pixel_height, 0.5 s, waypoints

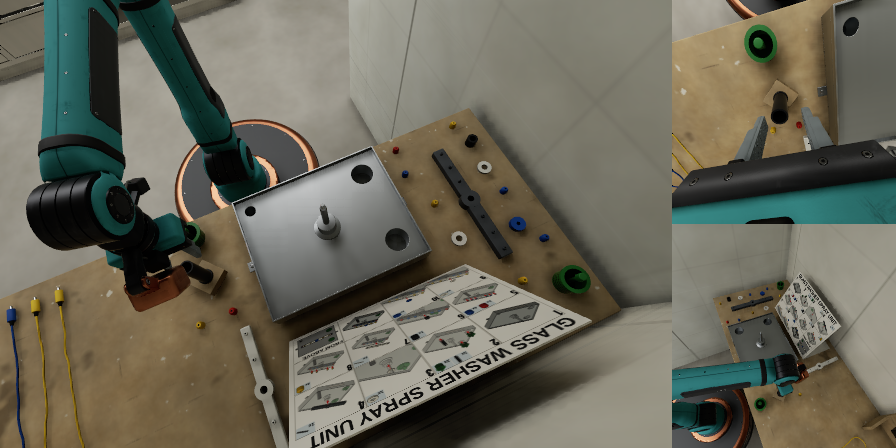R -324 565 154, 1 100 1, 92 -1 39, 48. Camera 712, -5 93 36, 100 6 0

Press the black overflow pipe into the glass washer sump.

R177260147499500501500
